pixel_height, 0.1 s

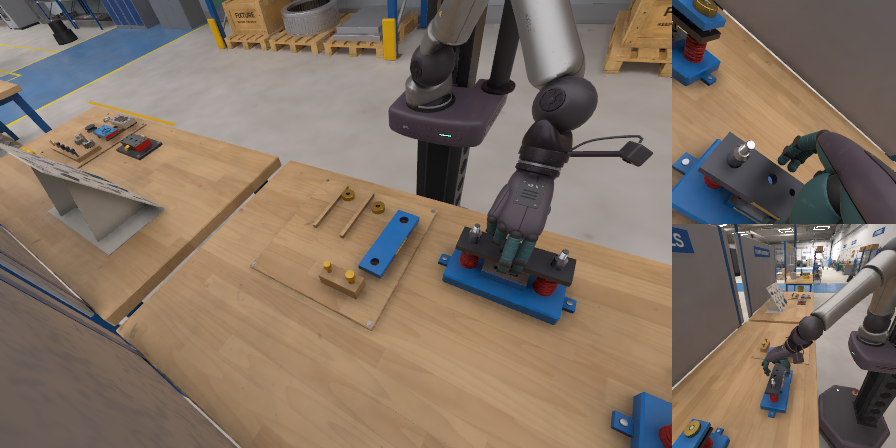R 231 480 325, -2 100 1, -54 -1 -84, 61, tips 14 9 125, 24 85 126, 6 85 125, -10 43 58, -22 41 52. Base. Camera 575, -13 73 67, 99 17 0

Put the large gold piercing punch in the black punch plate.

R513250096500500500501t501499500i500500500m500500500r500499504l500499504 B500500500
